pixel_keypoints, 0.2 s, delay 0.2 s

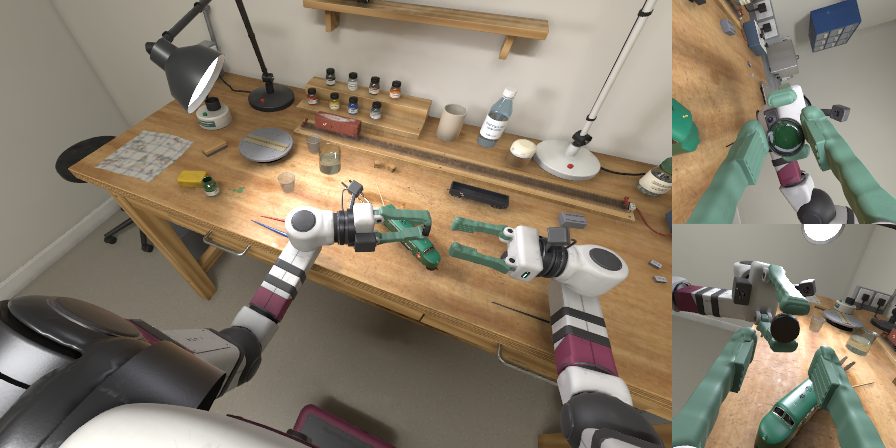R 221 24 509, -95 -25 20, 32 -74 59, 44. L 153 3 524, 100 -3 1, -1 -62 -78, 28. Camera 1446, 0 -62 -78

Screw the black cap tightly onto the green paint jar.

R672537514600530518603494510 L517504500583496522580506480
